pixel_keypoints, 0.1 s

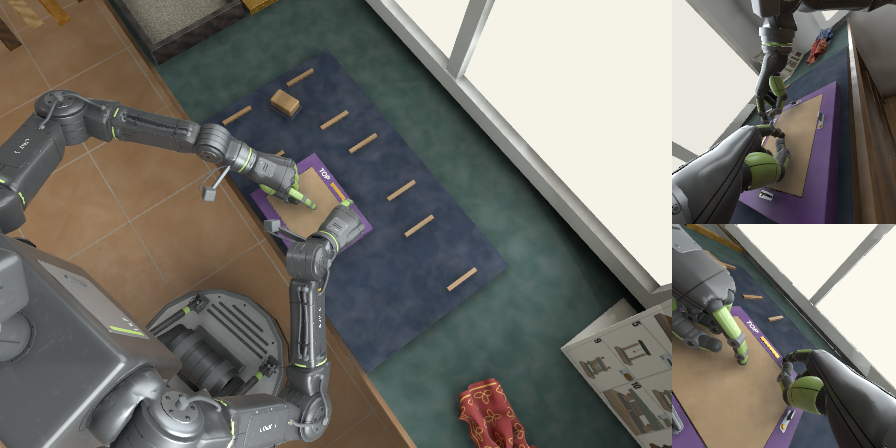R 10 11 1053, 9 20 98, 55 -83 12, 0, tips 33 78 94, 29 110 122, 5 40 64, -10 37 59, -22 38 55. L -106 -66 1093, 31 33 89, -90 -21 39, 0, tips 33 -78 94, 29 -112 120, 5 -40 64, -10 -38 58, -22 -38 54. Base. Camera 1042, -1 -31 -95

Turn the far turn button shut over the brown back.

R501495497502516498506504498t501501500i500500500m500500500r500500500l500500500 L433426509451458509458460509t500500500i500503502m500500500r500500500l500500501 B500500500
